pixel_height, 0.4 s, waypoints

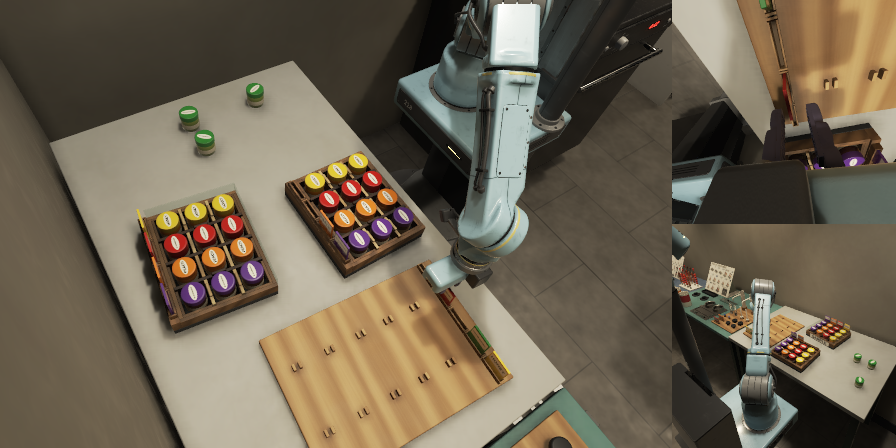R 288 777 393, 0 100 0, -88 0 -48, 23. Base. Camera 861, 8 84 54, 100 -9 0

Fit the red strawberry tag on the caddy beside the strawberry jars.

R447287055499501499500 B500500500
